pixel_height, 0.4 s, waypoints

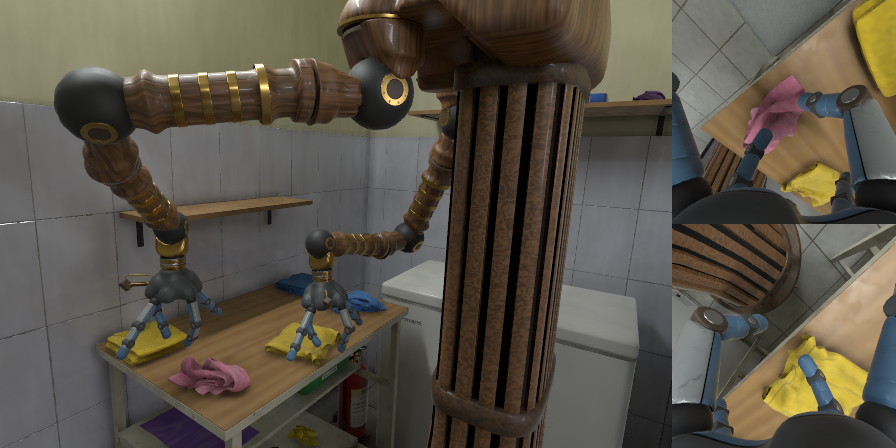R -6 519 1024, 11 99 -11, -77 16 62, 64, tips 0 -41 178, 146 0 157, 0 43 179, -146 0 157. L -392 464 935, 0 100 0, -88 0 48, 55, tips 0 37 179, 146 0 157, 0 -37 179, -143 0 161. Base. Camera 592, 0 17 98, 100 -3 0

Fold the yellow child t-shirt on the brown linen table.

R329336088503480505485t500507501i500501500m500492500r500500501 L176335128500500500501t500499501i500500500m500500500r496500496 B500500500
